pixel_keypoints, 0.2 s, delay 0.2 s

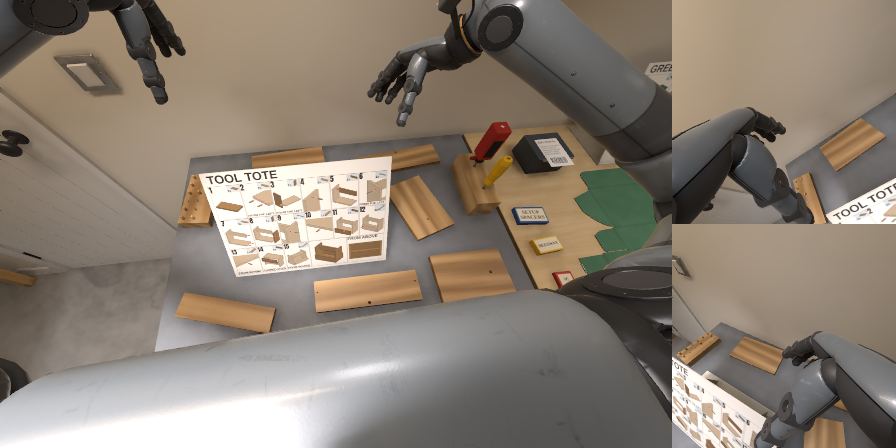R 102 -230 493, -44 69 58, -28 -72 64, 96, tips 17 -13 122, 29 106 123, 6 107 125, -18 107 121. L -259 -235 386, 0 46 89, 16 88 -46, 96, tips 17 13 122, 29 -106 123, 6 -107 125, -18 -107 121. Base. Head -9 62. Camera 698, 0 -46 -89

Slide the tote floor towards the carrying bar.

R576239539548349483532329524t500500500m500500500r500500500 L265121500 B500500500
